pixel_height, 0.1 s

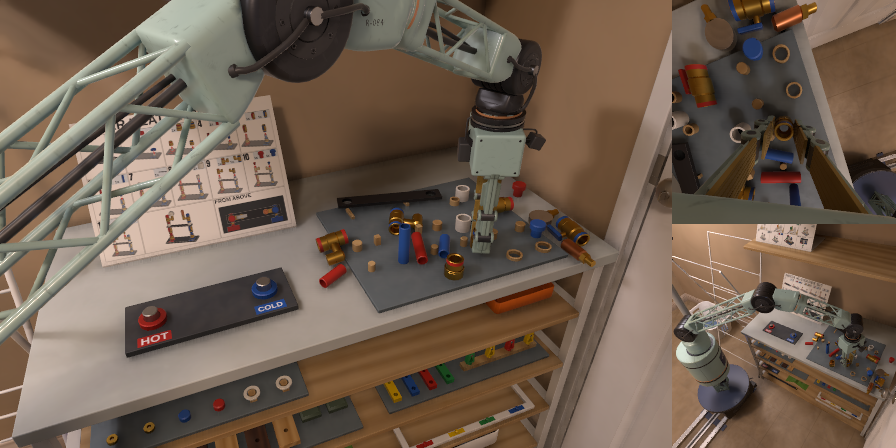R 266 571 800, 0 100 0, -15 0 -99, 37. Base. Camera 623, -2 55 83, 100 4 0

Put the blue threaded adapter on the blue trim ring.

R477218094500496500489 B500500500
